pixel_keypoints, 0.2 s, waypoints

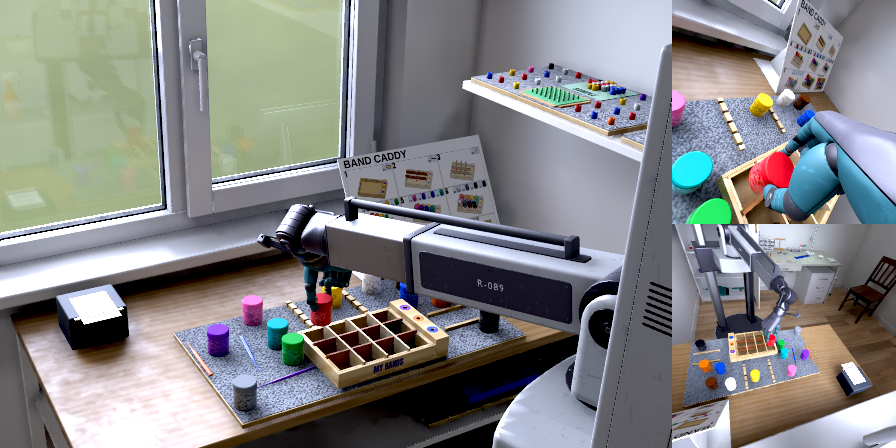R -27 148 1769, -2 91 42, 50 -35 79, 18, tips 16 19 122, 15 72 123, 7 32 71, -8 29 65, -17 31 57. Base. Camera 1000, 3 -91 -41

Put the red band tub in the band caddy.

R486532500482617503487610496t501516496i502484497m500500500r500500498l500500500 B500500500
